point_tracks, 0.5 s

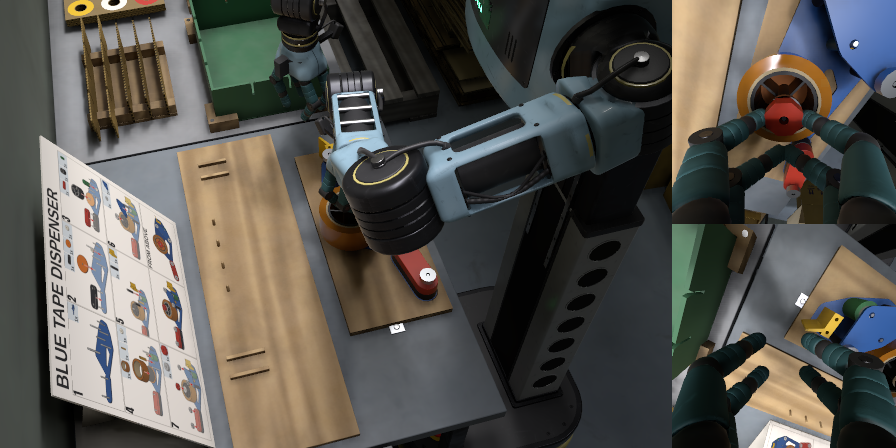R -57 -214 1339, 1 61 80, 71 56 -43, 32, tips 19 -24 131, 19 24 131, -19 23 131, -19 -23 131. L 34 -36 1244, 5 66 75, 80 -48 36, 26, tips 18 21 130, 19 -21 131, -19 -4 125, -19 5 126. Base. Camera 1063, -1 -61 -79
0: (299.6, 46.9, 1.244)
1: (292.4, 93.8, 1.351)
2: (312.7, 108.4, 1.328)
3: (0.019, -0.024, 0.131)
4: (0.019, 0.024, 0.131)
5: (-0.019, 0.023, 0.131)
6: (-0.019, -0.023, 0.131)
10: (353.1, 146.8, 1.155)
11: (366.8, 194.6, 1.253)
12: (344.6, 207.7, 1.236)
13: (0.018, 0.021, 0.130)
14: (0.019, -0.021, 0.131)
15: (-0.019, -0.004, 0.125)
16: (-0.019, 0.005, 0.126)
base: (0.000, 0.000, 0.000)

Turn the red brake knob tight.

0: (299.4, 46.8, 1.244)
1: (292.4, 93.8, 1.351)
2: (312.5, 108.2, 1.329)
4: (0.019, 0.023, 0.131)
5: (-0.019, 0.023, 0.130)
10: (350.5, 148.4, 1.155)
11: (359.7, 202.7, 1.244)
12: (340.8, 204.1, 1.243)
13: (0.019, -0.017, 0.107)
14: (0.019, 0.032, 0.088)
15: (-0.019, 0.030, 0.094)
16: (-0.019, -0.029, 0.095)
